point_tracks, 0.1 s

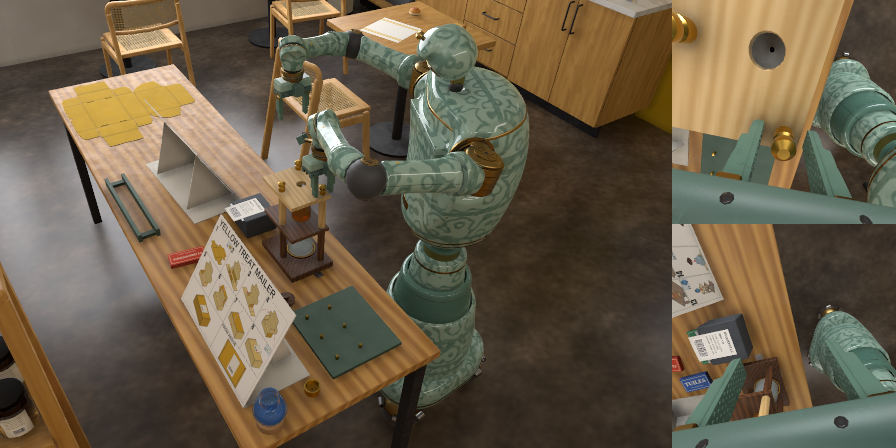R -139 -360 1867, -4 76 65, 84 -32 43, 79. L -38 -97 1649, -3 76 64, 84 -33 44, 40. Base. Camera 1292, 4 -76 -65
0: (291.7, 77.1, 1.789)
1: (278.3, 115.2, 1.845)
2: (305.2, 107.9, 1.888)
10: (322.6, 153.7, 1.572)
11: (330.6, 186.0, 1.662)
12: (312.7, 192.3, 1.636)
base: (0.000, 0.000, 0.000)

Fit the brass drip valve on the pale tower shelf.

10: (322.6, 151.9, 1.568)
11: (330.6, 184.4, 1.659)
12: (312.7, 190.8, 1.632)
